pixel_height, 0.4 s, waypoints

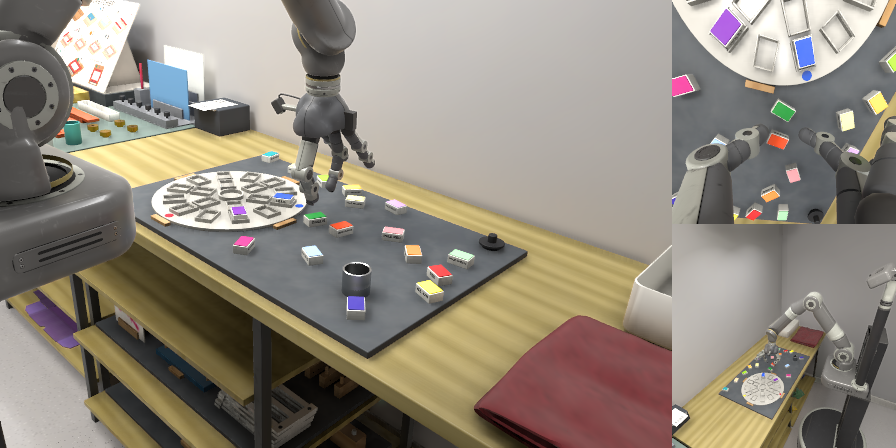R -9 399 1048, 2 100 6, 52 -6 85, 40, tips 0 -33 176, 30 125 157, 0 30 178, -30 125 157. Base. Camera 492, 2 41 91, 100 -4 0

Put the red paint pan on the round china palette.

R382209092501537501501t500500500i500500501m500500500r500500501 B500500500
